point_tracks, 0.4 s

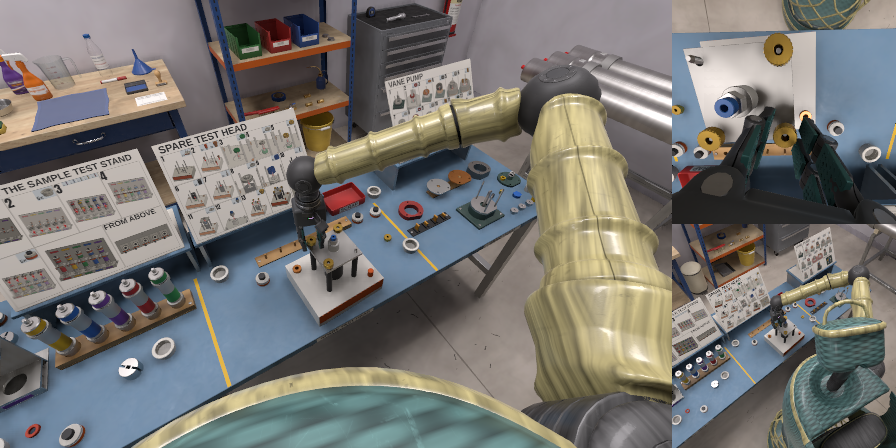R -68 43 878, 0 67 75, -98 16 -14, 34. Head -16 48. Camera 889, 0 -67 -74
0: (307.9, 208.5, 0.789)
1: (320.3, 236.8, 0.882)
2: (301.2, 240.1, 0.875)
head: (-0.284, 0.837)

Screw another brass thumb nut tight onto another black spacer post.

0: (307.9, 208.6, 0.789)
1: (316.6, 237.5, 0.881)
2: (304.9, 239.5, 0.876)
